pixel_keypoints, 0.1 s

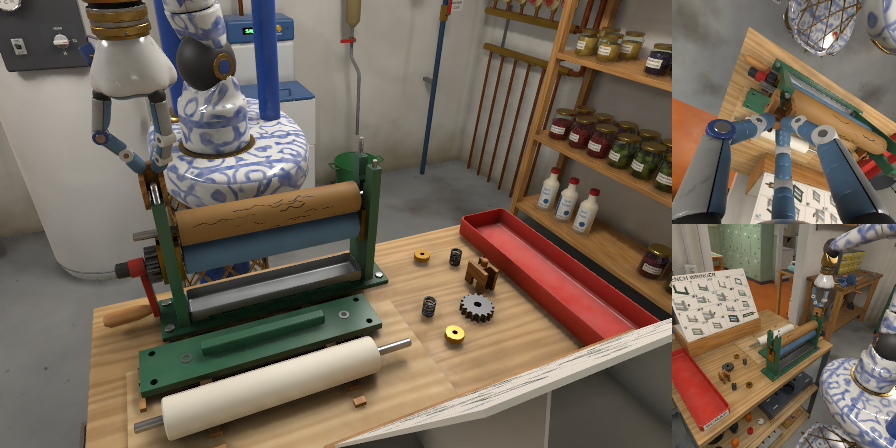R -228 -81 568, 1 83 56, 93 -22 31, 4, tips 0 -20 145, 5 1 146, -5 1 146. Base. Camera 519, 2 -84 -54

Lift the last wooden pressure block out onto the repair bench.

R292203459302363460335356469t500518491i474487479m527486478 B500500500
